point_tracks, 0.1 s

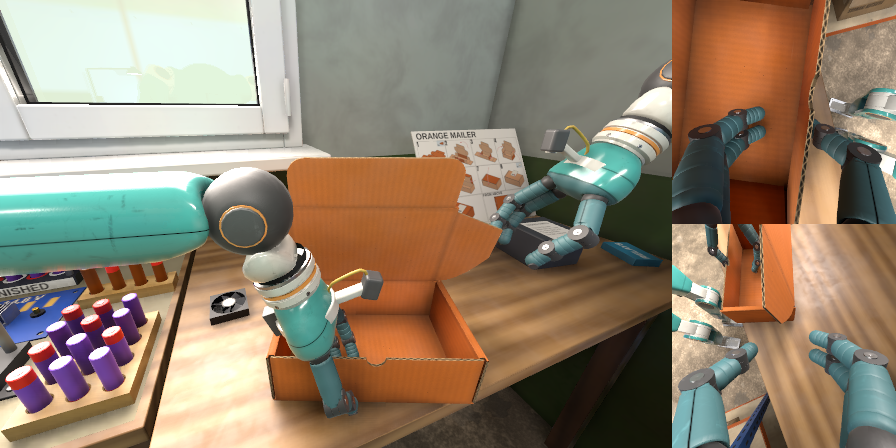R 252 26 357, -57 75 32, 0 -39 92, 57, tips 0 -38 145, 12 35 146, -12 36 147. L 12 185 314, 36 83 42, 7 42 -90, 42, tips 0 30 145, 12 -29 147, -12 -28 146. Base. Head 9 24. Camera 318, 0 -92 -40
0: (594.8, 171.2, 0.319)
1: (537.0, 256.1, 0.322)
2: (500.8, 230.6, 0.393)
3: (0.000, -0.038, 0.145)
4: (0.012, 0.035, 0.146)
5: (-0.012, 0.036, 0.147)
10: (304.6, 305.9, 0.264)
11: (347.7, 401.4, 0.286)
12: (342.4, 352.6, 0.342)
13: (0.000, 0.030, 0.145)
14: (0.012, -0.029, 0.147)
15: (-0.012, -0.028, 0.146)
base: (0.000, 0.000, 0.000)
head: (0.163, 0.413)

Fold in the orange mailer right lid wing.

0: (584.1, 179.7, 0.335)
1: (529.7, 260.9, 0.338)
2: (495.8, 235.1, 0.410)
3: (0.000, -0.037, 0.145)
4: (0.012, 0.037, 0.146)
5: (-0.012, 0.037, 0.147)
10: (302.9, 313.6, 0.272)
11: (345.1, 413.7, 0.287)
12: (339.4, 356.4, 0.353)
15: (-0.012, -0.051, 0.150)
